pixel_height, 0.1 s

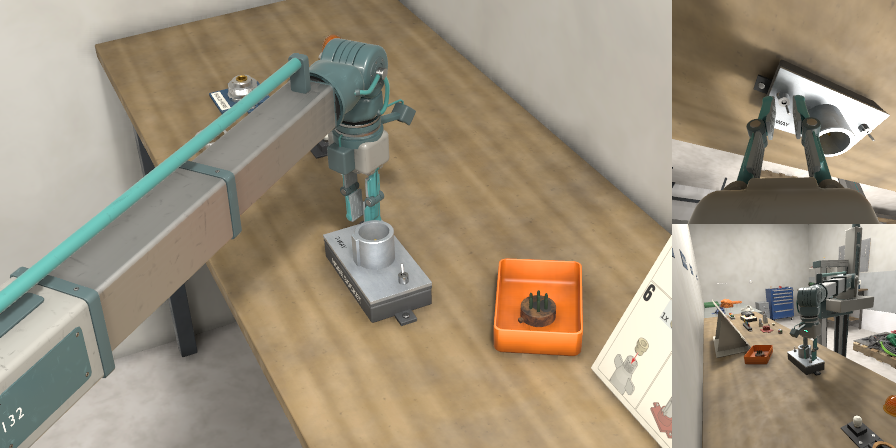R -27 900 1305, 0 100 0, 74 0 -67, 20. Base. Camera 971, -4 57 82, 100 7 0

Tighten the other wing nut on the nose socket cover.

R363213067500499500500 B500500500
